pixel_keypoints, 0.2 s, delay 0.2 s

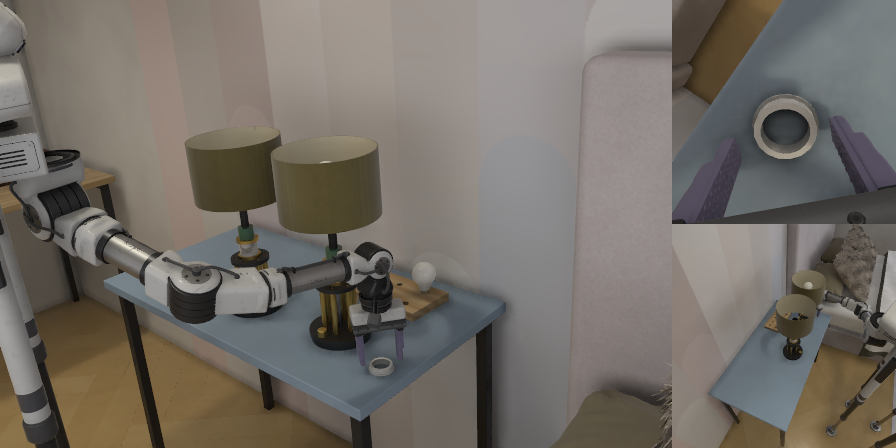R 96 282 1419, 10 93 35, -99 14 -9, 70. Base. Camera 802, -8 -93 -35

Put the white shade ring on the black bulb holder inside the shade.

R539630503555701501532707504
